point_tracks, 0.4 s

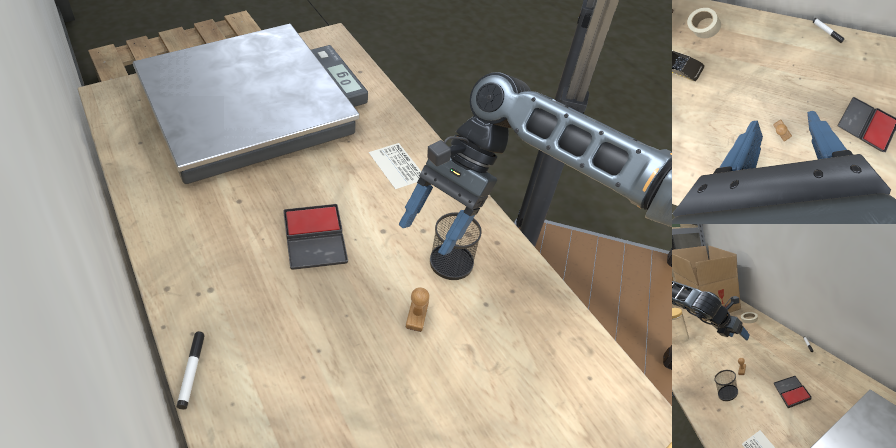R 140 13 984, -42 84 35, -75 -54 38, 65. Camera 954, 0 -67 -74
0: (464.7, 163.6, 0.942)
1: (449.0, 246.9, 0.968)
2: (404.4, 217.1, 1.000)

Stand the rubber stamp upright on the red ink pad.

0: (453.1, 167.6, 0.918)
1: (452.6, 247.0, 0.971)
2: (402.9, 223.1, 0.995)
